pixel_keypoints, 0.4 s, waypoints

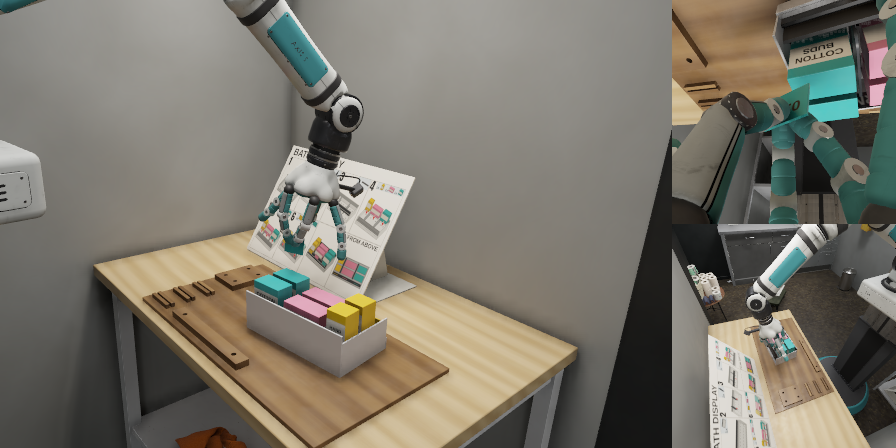R -78 26 1016, -33 91 24, -38 10 -92, 1, tips 0 -7 145, 89 -29 145, 6 7 147, -6 7 147, -94 -30 144. Base. Camera 518, 4 -95 -32

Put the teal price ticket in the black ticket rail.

R503465518477547505472546512t500505497i501500500m494495496r506494496l495498496 B500500500
